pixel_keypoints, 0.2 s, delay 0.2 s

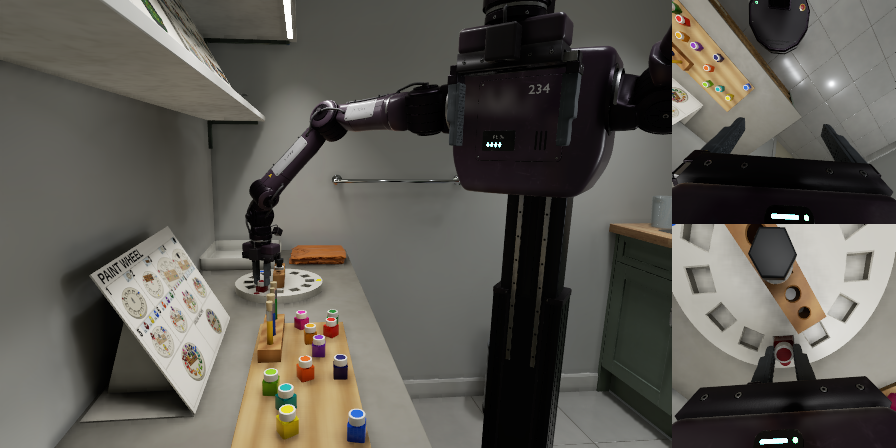R -232 179 1293, -1 98 18, 92 8 -39, 25. L 199 -104 482, -1 98 18, 78 12 -61, 110. Base. Camera 470, 1 -98 -18

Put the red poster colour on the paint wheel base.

R425528500418582502434586498 L676203500 B500500500
